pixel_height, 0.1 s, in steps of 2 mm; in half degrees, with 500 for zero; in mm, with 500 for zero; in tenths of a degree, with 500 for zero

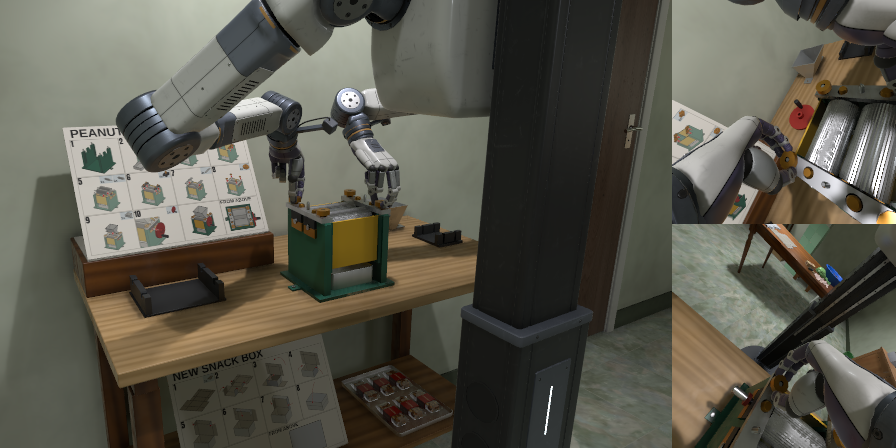R 104 283 1181, 0 100 0, 63 0 -77, 20, tips 15 29 124, 24 64 126, 6 64 125, -10 40 62, -21 39 57. L -91 283 1210, 0 100 0, -6 0 -100, 20, tips 15 -29 124, 24 -64 125, 6 -64 124, -10 -40 61, -21 -40 55. Base. Camera 1261, 0 28 96, 100 -1 0

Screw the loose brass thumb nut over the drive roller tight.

R380199489500538500485t503522493i498487496m500489496r500500498l501501498 L294195489499538500485t502480493i498511497m500510497r500500497l500500498 B500500500
